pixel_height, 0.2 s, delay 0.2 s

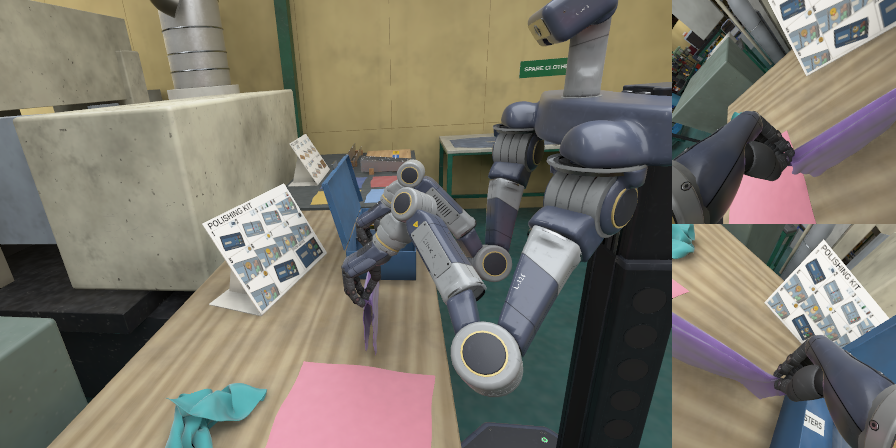R 66 450 975, 2 100 0, -99 2 17, 0, tips 14 38 125, 22 51 126, 2 49 126, -13 47 122, -28 49 109. L 26 450 735, 2 100 0, 99 -2 -16, 0, tips 15 -42 122, 22 -47 124, 3 -50 127, -12 -47 121, -28 -49 109. Base. Camera 603, -3 35 94, 100 8 0

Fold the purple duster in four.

R385249151499500497500t507541477i496476488m504487493r500501500l500500500 L380296151499500498500t506469483i497520489m503514492r500499500l500500500 B500500500
